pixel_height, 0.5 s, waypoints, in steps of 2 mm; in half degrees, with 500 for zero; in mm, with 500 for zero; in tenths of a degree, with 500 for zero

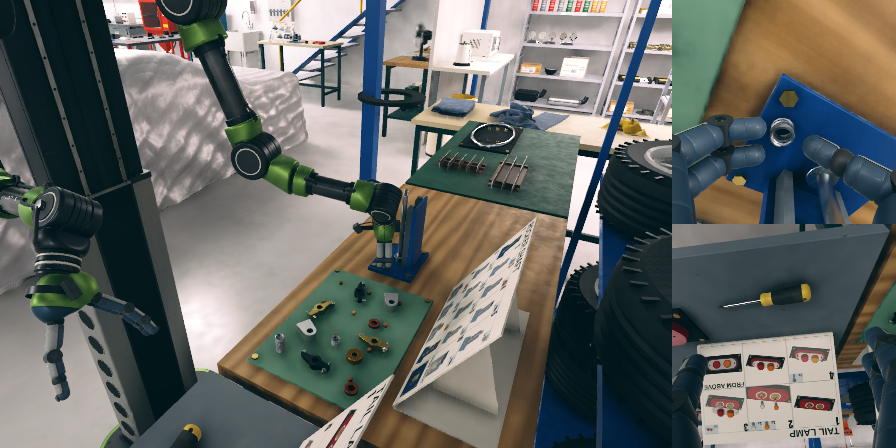R -354 502 464, 50 82 -29, 50 0 86, 126, tips 0 -75 146, 12 74 147, -12 74 147. L 141 673 972, 5 100 -1, 10 1 100, 27, tips 0 23 130, 12 -21 131, -12 -21 130. Base. Camera 1581, 0 49 87, 100 -1 0

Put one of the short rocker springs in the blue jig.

R107354540t500500500i500500500m500500500 L383265448500500500487t500492500i500507500m500507500 B500500500
